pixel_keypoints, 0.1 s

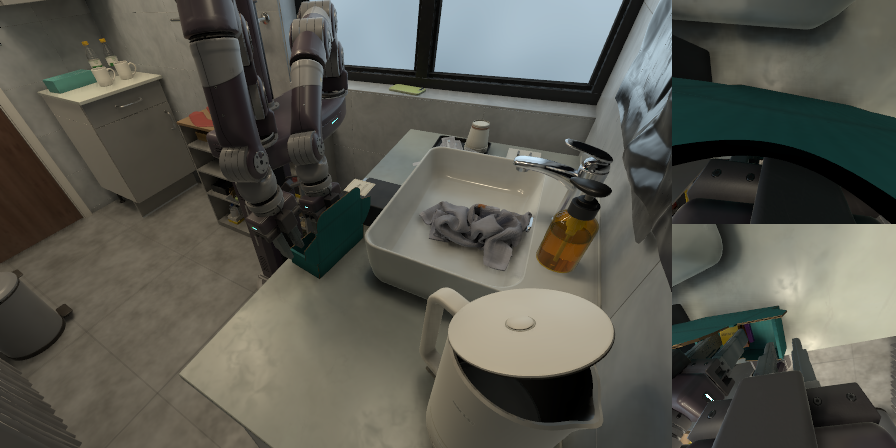R -96 50 684, 26 69 68, -60 67 -45, 24. L -10 25 776, 24 82 51, -63 54 -57, 48. Base. Camera 559, -7 -76 -64

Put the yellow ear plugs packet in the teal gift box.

R433473500 L482450500485527498505501503 B500500500
